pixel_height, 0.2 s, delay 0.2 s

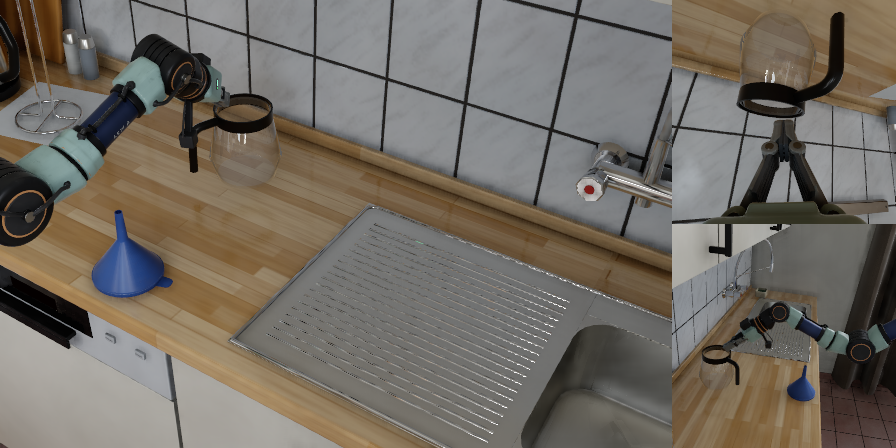R -181 708 1268, 25 64 73, -97 14 21, 0. Base. Camera 886, 2 61 79, 100 -3 0

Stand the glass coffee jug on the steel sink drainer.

R222098178500501500500
